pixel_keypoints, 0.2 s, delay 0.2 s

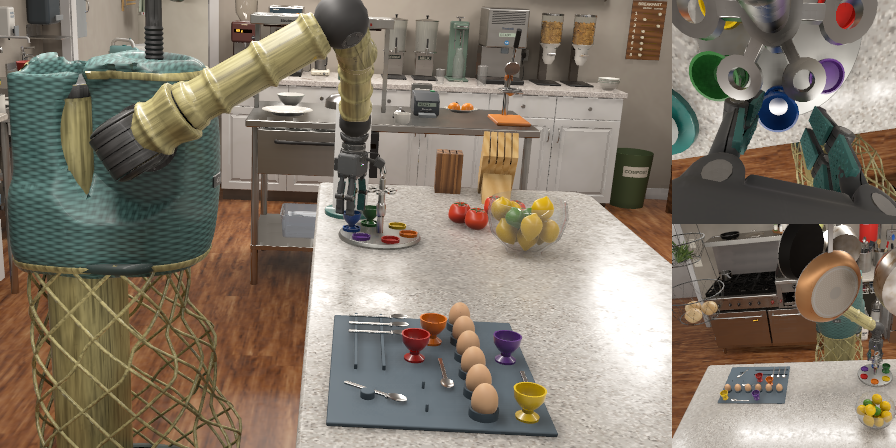R 40 -49 2259, -5 96 28, -45 23 -86, 57. Base. Camera 665, 4 -96 -28

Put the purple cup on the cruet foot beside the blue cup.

R496410466500472467486481466 B500500500
